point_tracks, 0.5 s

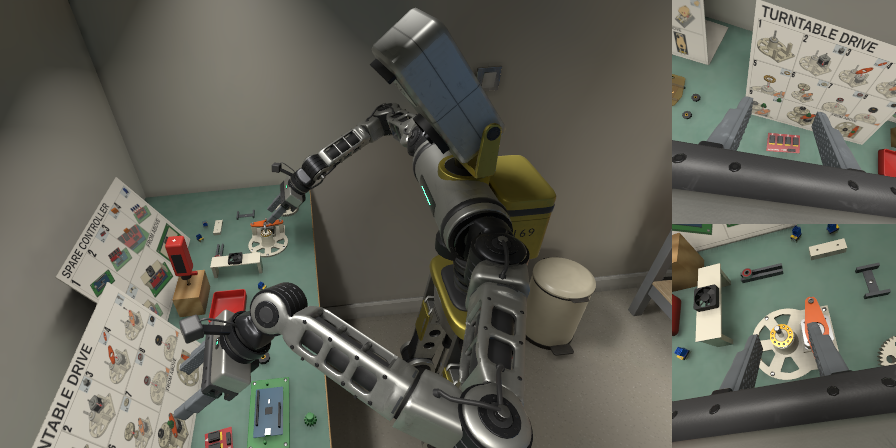R -200 -32 1344, -66 64 39, -12 -61 79, 50. L -222 244 643, -70 63 33, -17 -60 79, 66. Base. Camera 902, -6 -79 -61
0: (294.9, 186.8, 1.297)
1: (270.9, 219.5, 1.316)
2: (270.9, 206.2, 1.372)
10: (236.8, 343.2, 0.604)
11: (188.9, 362.3, 0.677)
12: (183.1, 413.9, 0.609)
base: (0.000, 0.000, 0.000)

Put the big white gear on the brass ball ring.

0: (299.0, 182.8, 1.323)
1: (274.0, 210.4, 1.366)
2: (280.8, 197.9, 1.420)
10: (236.9, 343.1, 0.604)
11: (188.9, 362.2, 0.677)
12: (183.2, 413.8, 0.609)
